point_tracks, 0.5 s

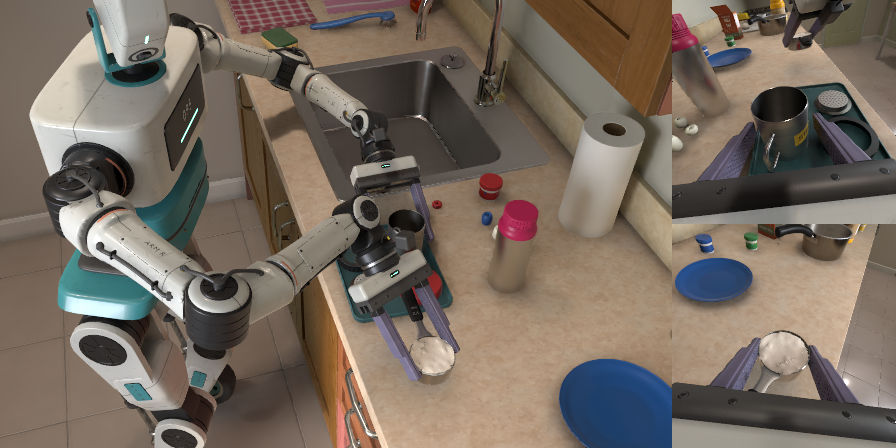R 155 216 1183, 48 88 1, -79 43 -44, 73. L 134 32 1435, 26 91 -32, -96 19 -21, 90. Base. Camera 1049, 0 -73 -69
0: (396.0, 292.2, 1.181)
1: (452.3, 343.3, 1.203)
2: (410.0, 373.0, 1.162)
10: (386.8, 184.1, 1.473)
11: (377.2, 245.0, 1.423)
12: (430.3, 233.8, 1.446)
base: (0.000, 0.000, 0.000)

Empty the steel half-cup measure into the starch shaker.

0: (381.2, 230.7, 1.196)
1: (433.2, 271.3, 1.250)
2: (406.6, 303.6, 1.205)
10: (387.1, 184.8, 1.472)
11: (386.7, 243.9, 1.426)
12: (421.9, 236.3, 1.442)
